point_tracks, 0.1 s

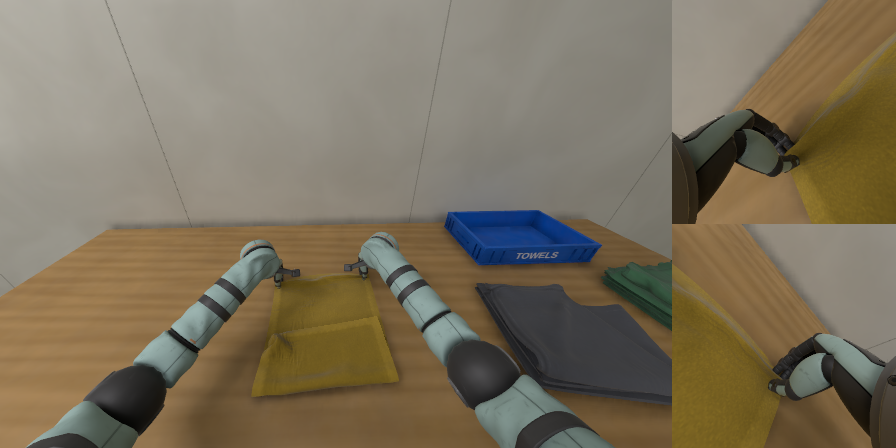R 87 162 717, 0 85 53, -7 -53 84, 6, tips 12 29 104, 18 48 106, 3 48 105. L -174 180 687, 0 85 53, 14 52 -84, 6, tips 13 -29 104, 18 -49 105, 4 -47 105. Base. Head 0 18. Camera 517, 0 -86 -51
0: (364.9, 243.8, 0.653)
1: (363.0, 276.7, 0.706)
2: (361.6, 270.7, 0.728)
3: (0.012, 0.029, 0.104)
4: (0.018, 0.048, 0.106)
5: (0.003, 0.048, 0.105)
10: (272.5, 250.9, 0.624)
11: (278.0, 284.8, 0.676)
12: (278.6, 278.4, 0.698)
13: (0.013, -0.029, 0.104)
14: (0.018, -0.049, 0.105)
15: (0.004, -0.047, 0.105)
base: (0.000, 0.000, 0.000)
head: (0.002, 0.315)

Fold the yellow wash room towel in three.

0: (365.1, 245.2, 0.653)
1: (363.0, 277.3, 0.708)
2: (361.9, 272.8, 0.725)
3: (0.012, 0.034, 0.104)
4: (0.018, 0.042, 0.106)
5: (0.003, 0.043, 0.105)
10: (272.5, 252.3, 0.624)
11: (278.0, 285.4, 0.679)
12: (278.5, 280.5, 0.696)
13: (0.013, -0.032, 0.104)
14: (0.018, -0.044, 0.105)
15: (0.004, -0.042, 0.105)
